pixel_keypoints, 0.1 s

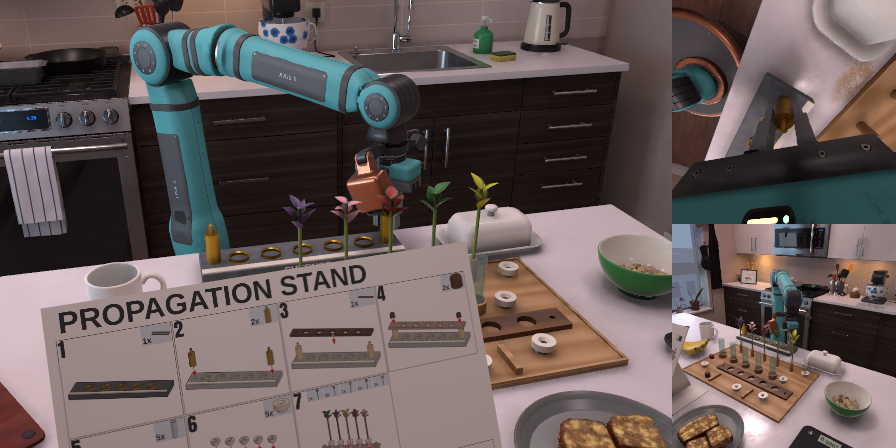R 94 -7 1245, 1 91 42, 85 22 -49, 24. Camera 582, -1 -91 -42

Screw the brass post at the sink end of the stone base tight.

R551403501546488505554499497
